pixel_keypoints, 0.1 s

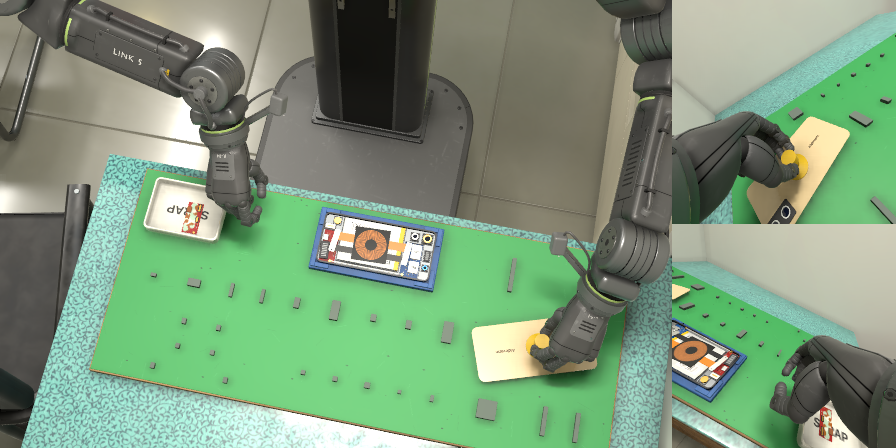R -104 -27 1470, 36 38 85, -22 92 -32, 4, tips 15 28 90, 15 51 91, 5 37 62, -8 34 56, -18 33 50. L 280 159 1431, -23 24 94, 30 -90 31, 13, tips 13 -26 104, 20 -51 105, 5 -51 105, -8 -34 49, -18 -33 44. Base. Camera 1462, -3 -33 -94

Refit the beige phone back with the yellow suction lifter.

R386415500427456500423483500t500499500i500500500m499500500r500500500l500500500 L740638483702649483698670485t501484495i499507498m500508497r501500499l500500499 B500500500
